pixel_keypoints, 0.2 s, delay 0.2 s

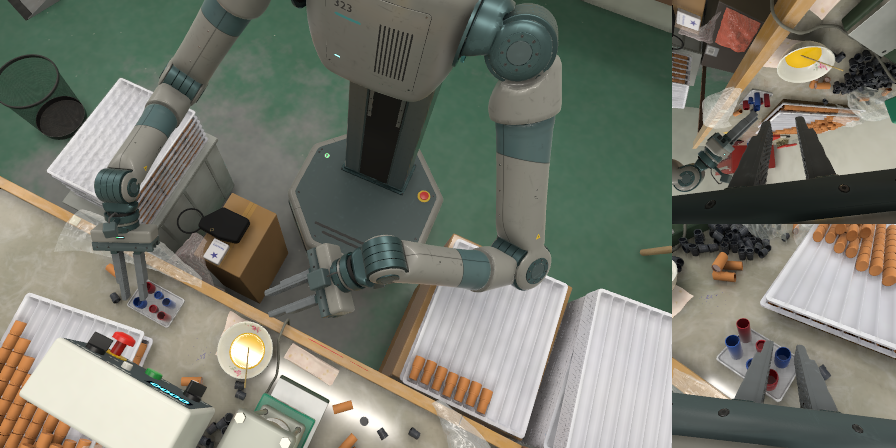R -463 160 1084, -2 93 37, -100 -2 0, 29. L -122 156 939, -79 37 48, 22 92 -33, 32. Base. Camera 1136, 1 -34 -94

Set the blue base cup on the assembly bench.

R295543517313613516292612516 L485588500441634500436597500
